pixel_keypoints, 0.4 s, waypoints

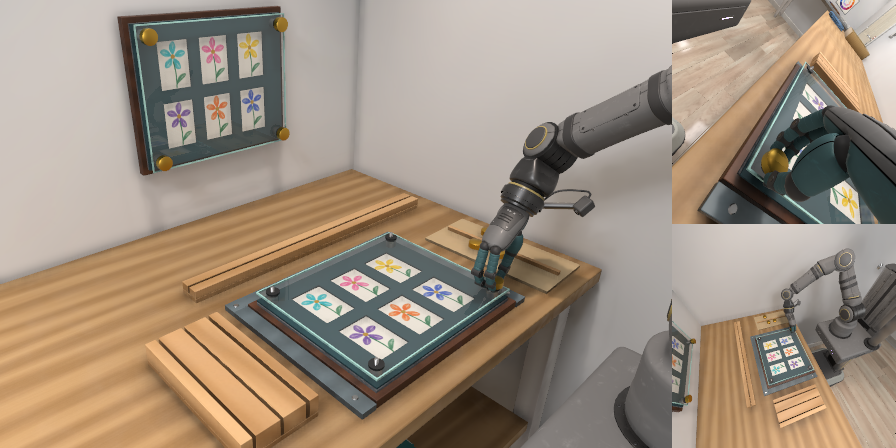R 245 86 859, -2 89 46, -79 27 -55, 17, tips 10 25 104, 21 55 105, 5 54 105. Base. Camera 511, 2 -89 -45

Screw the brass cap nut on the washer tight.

R669477500661578495652585504t510526489i498488496m499489495 B500499500
